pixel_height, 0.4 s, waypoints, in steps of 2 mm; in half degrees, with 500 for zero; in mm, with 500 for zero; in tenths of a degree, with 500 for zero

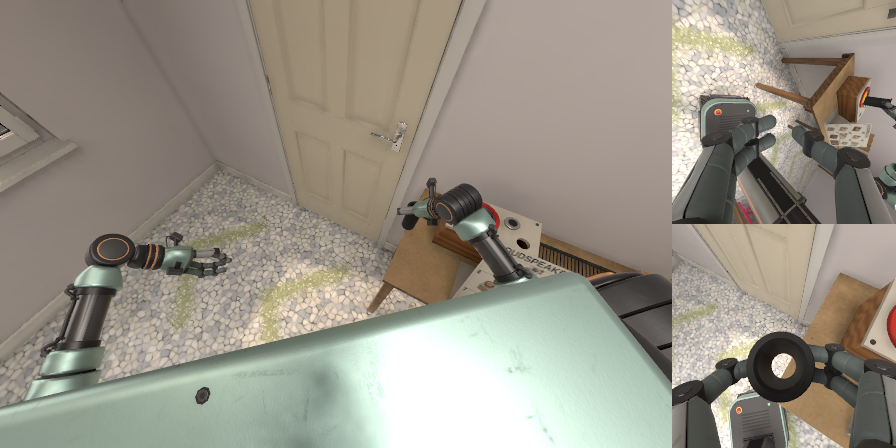R 252 601 407, -6 87 50, 100 3 6, 38, tips 0 -31 130, 12 24 131, -12 24 131. L -327 611 235, 64 75 19, 69 -66 30, 17, tips 0 17 145, 12 -16 147, -12 -17 147. Base. Camera 1671, 0 86 51, 100 0 0

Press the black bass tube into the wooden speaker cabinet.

R411210534500500500485t500508497i500494498m500492497 L221262529499500500499t500500500i500500500m500500500 B498480501
